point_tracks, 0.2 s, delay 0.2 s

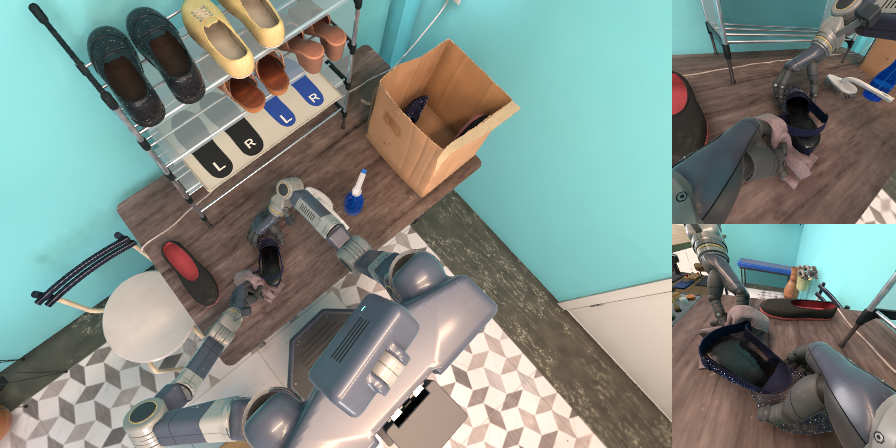R -233 65 1469, 8 66 74, -96 26 -13, 73, tips 26 5 126, 19 93 125, 3 93 125, -14 90 121, -28 91 109. L -245 232 1404, 61 5 79, 41 83 -37, 0, tips 23 -69 112, 19 -84 126, 5 -35 119, -12 -62 122, -27 -64 110. Base. Camera 1467, 5 -30 -95
0: (260.8, 218.3, 1.380)
1: (281.0, 237.9, 1.475)
2: (255.0, 245.1, 1.463)
3: (0.026, 0.005, 0.126)
4: (0.019, 0.093, 0.125)
5: (0.003, 0.093, 0.125)
6: (-0.014, 0.090, 0.121)
7: (-0.028, 0.091, 0.109)
10: (232.6, 295.6, 1.309)
11: (262.5, 295.2, 1.400)
12: (260.5, 289.9, 1.408)
13: (0.023, -0.069, 0.112)
14: (0.019, -0.084, 0.126)
15: (0.005, -0.035, 0.119)
16: (-0.012, -0.062, 0.122)
17: (-0.027, -0.064, 0.110)
base: (0.000, 0.000, 0.000)

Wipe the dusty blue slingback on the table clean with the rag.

0: (258.6, 219.8, 1.380)
1: (277.7, 238.8, 1.476)
2: (256.4, 246.5, 1.463)
3: (0.021, 0.049, 0.119)
4: (0.020, 0.067, 0.124)
5: (0.004, 0.080, 0.124)
6: (-0.013, 0.084, 0.121)
7: (-0.028, 0.091, 0.108)
10: (235.1, 285.9, 1.331)
11: (265.0, 287.5, 1.419)
12: (263.3, 282.1, 1.427)
13: (0.020, -0.078, 0.104)
14: (0.020, -0.068, 0.125)
16: (-0.012, -0.063, 0.122)
